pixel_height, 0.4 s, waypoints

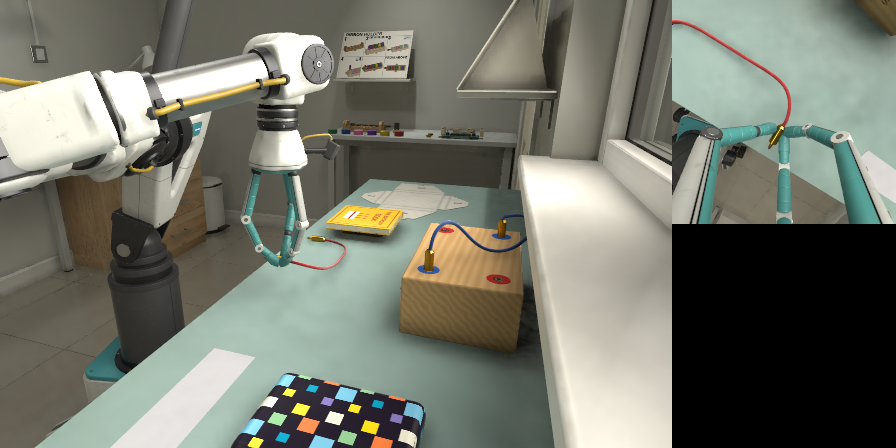R -89 280 656, -3 100 0, -24 -1 -97, 6, tips 0 -18 199, 5 3 199, -4 3 199. Base. Camera 340, 0 32 95, 100 0 0

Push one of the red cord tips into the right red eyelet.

R292215135505488478503t500515495i483490492m518489491 B500500500
